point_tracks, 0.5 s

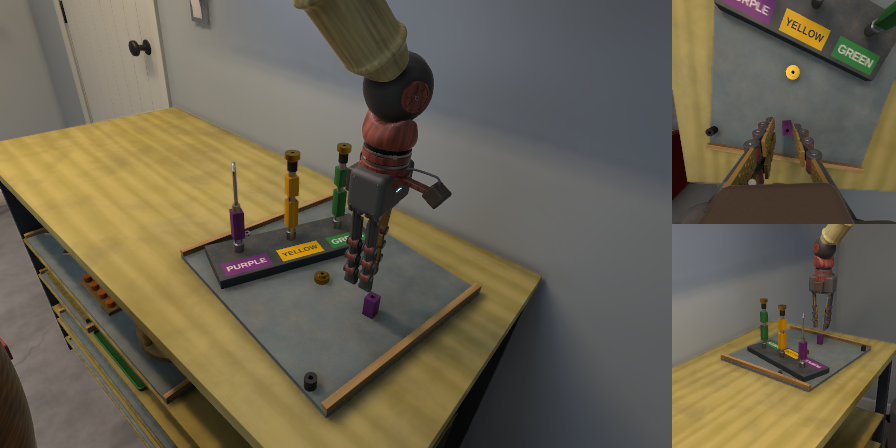R 47 69 625, -9 83 55, 57 -41 71, 29. Base. Camera 496, 8 -83 -54
0: (376.9, 201.2, 0.558)
1: (357.1, 275.3, 0.607)
2: (373.2, 260.0, 0.642)
base: (0.000, 0.000, 0.000)

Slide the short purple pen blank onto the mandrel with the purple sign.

0: (387.4, 212.4, 0.563)
1: (368.0, 285.3, 0.612)
2: (383.2, 269.4, 0.647)
